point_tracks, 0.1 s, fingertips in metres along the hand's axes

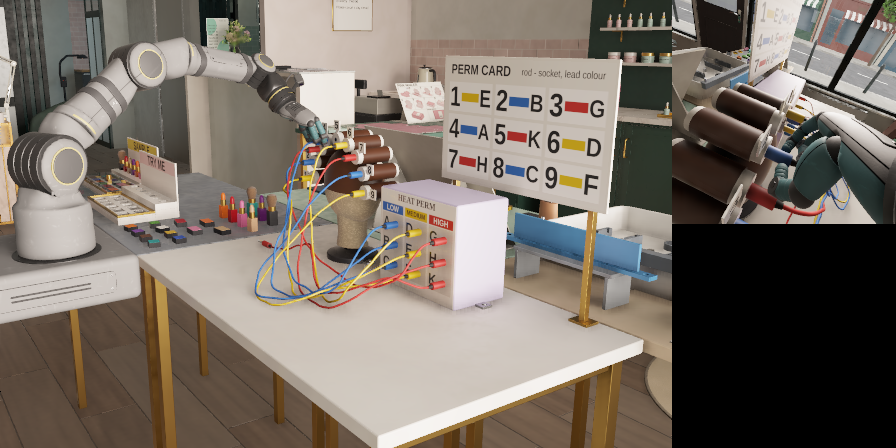R -35 -175 1603, 41 80 45, 49 22 -84, 6, tips 11 26 89, 15 52 91, 6 38 52. Base. Camera 486, 0 -97 -25
0: (296.1, 97.6, 1.549)
1: (316.5, 143.8, 1.614)
2: (322.1, 145.3, 1.592)
3 thumb: (0.011, 0.026, 0.089)
4 index: (0.015, 0.052, 0.091)
5 middle: (0.006, 0.038, 0.052)
base: (0.000, 0.000, 0.000)

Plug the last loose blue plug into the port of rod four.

0: (296.0, 97.5, 1.549)
1: (315.7, 143.6, 1.617)
2: (322.8, 145.5, 1.589)
3 thumb: (0.013, 0.021, 0.090)
4 index: (0.014, 0.057, 0.091)
5 middle: (0.006, 0.036, 0.058)
